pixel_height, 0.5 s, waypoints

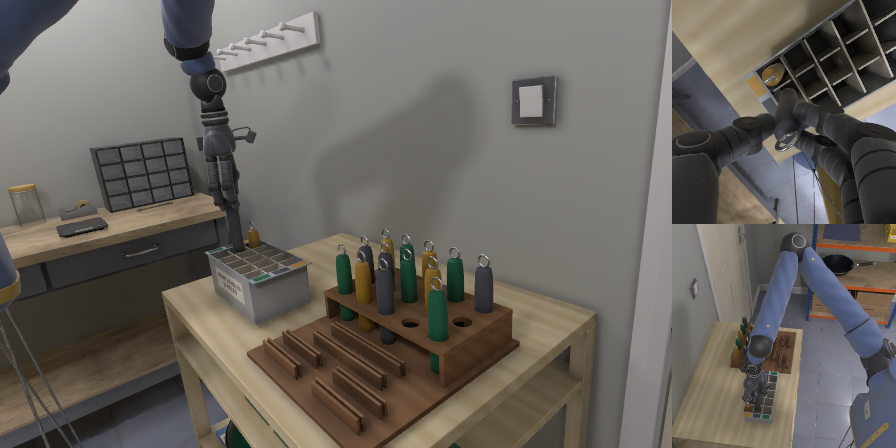R -274 201 974, 0 100 5, 0 5 -100, 14, tips 0 -18 176, 15 18 178, -15 19 178. Base. Camera 432, -3 28 96, 100 10 0

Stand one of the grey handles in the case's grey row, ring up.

R235230149500500500486t500514494i500488496m500486495 B500500500
